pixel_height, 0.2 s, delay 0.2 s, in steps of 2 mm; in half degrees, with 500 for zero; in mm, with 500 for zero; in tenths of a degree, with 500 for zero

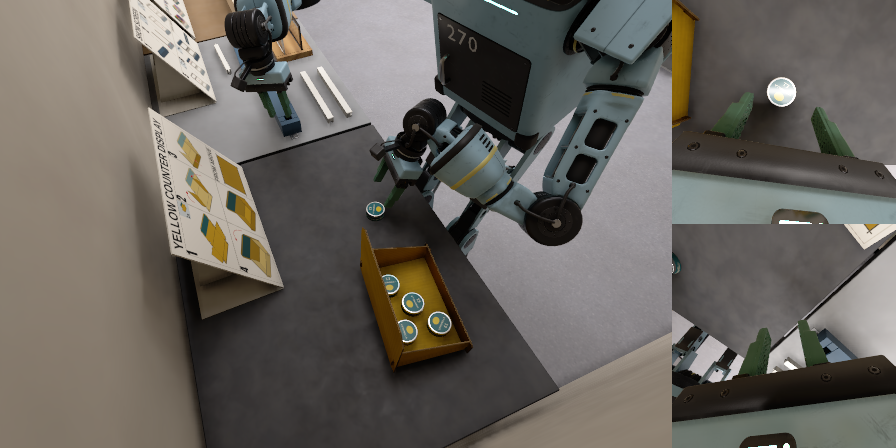R -171 589 765, 17 98 -5, -95 18 26, 35. L 87 680 572, -34 94 -8, -23 0 97, 74. Base. Camera 1551, -4 82 57, 100 4 0

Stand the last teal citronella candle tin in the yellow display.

R279111481 L376206405 B500500500
